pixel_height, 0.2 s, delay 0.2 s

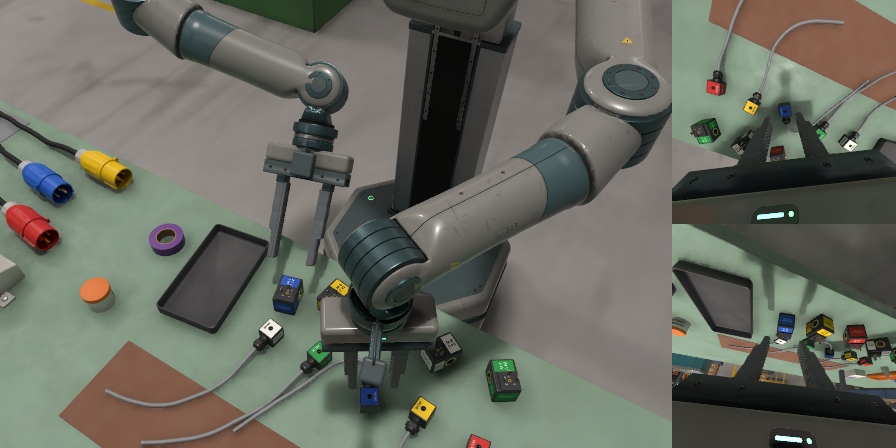R -75 699 535, -19 71 -68, 96 0 -27, 52. L 43 701 329, 0 100 1, -100 0 -1, 44. Camera 784, -1 76 65, 100 1 0

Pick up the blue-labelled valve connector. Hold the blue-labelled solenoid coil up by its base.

R292251086500500500500 L370379080499501501500
